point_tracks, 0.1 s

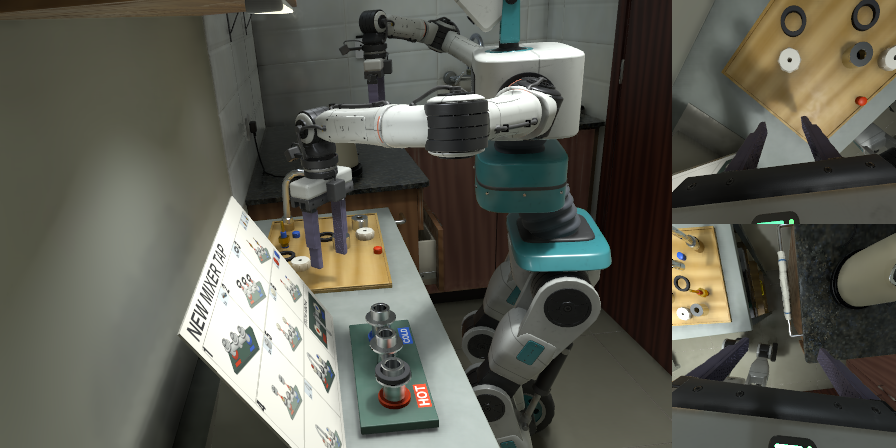R 122 -305 1523, 9 92 37, 20 -38 90, 128. L -13 61 1054, 9 93 37, 64 -33 69, 64. Base. Camera 1367, -9 -92 -37
0: (375.1, 74.0, 1.478)
1: (374.0, 122.4, 1.456)
2: (380.7, 111.9, 1.590)
10: (322.5, 196.6, 1.010)
11: (341.5, 245.8, 1.083)
12: (314.2, 261.6, 1.025)
base: (0.000, 0.000, 0.000)

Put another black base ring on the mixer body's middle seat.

0: (375.0, 73.8, 1.478)
1: (373.9, 122.2, 1.456)
2: (380.6, 111.8, 1.589)
10: (308.6, 194.0, 1.054)
11: (327.3, 241.3, 1.128)
12: (300.7, 256.4, 1.069)
